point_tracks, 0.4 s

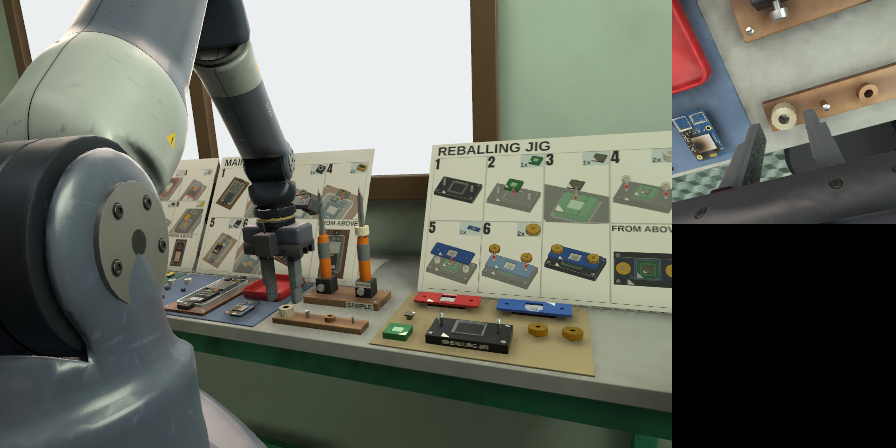R -88 119 776, 8 98 20, 89 2 -46, 38. Base. Camera 313, -8 -98 -20
0: (275.4, 223.8, 0.752)
1: (268.9, 291.6, 0.789)
2: (297.9, 294.5, 0.762)
base: (0.000, 0.000, 0.000)

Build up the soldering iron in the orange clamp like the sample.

0: (277.0, 235.1, 0.756)
1: (270.4, 301.9, 0.793)
2: (299.2, 305.3, 0.767)
